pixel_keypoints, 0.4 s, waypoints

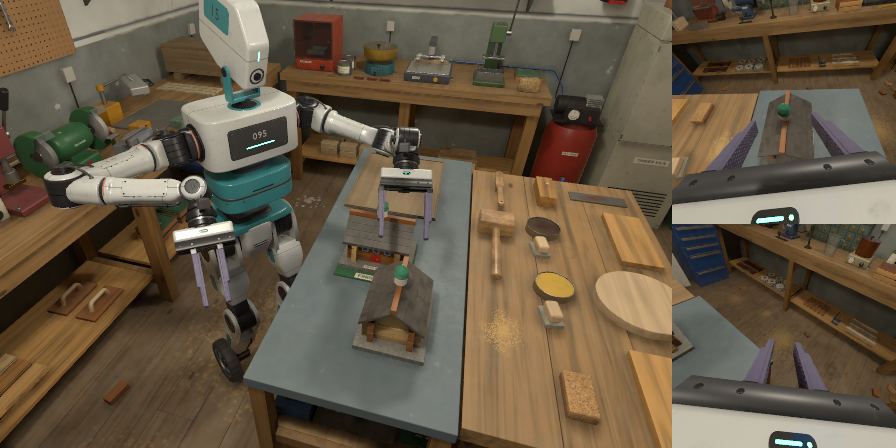R -261 165 920, 26 94 -24, -95 19 -27, 36. L 168 24 1046, -8 96 -26, -100 -6 8, 100. Base. Camera 881, 1 -81 -59

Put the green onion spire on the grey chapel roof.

R371533500394606500368615500 L568430511543495513590499512 B500500500
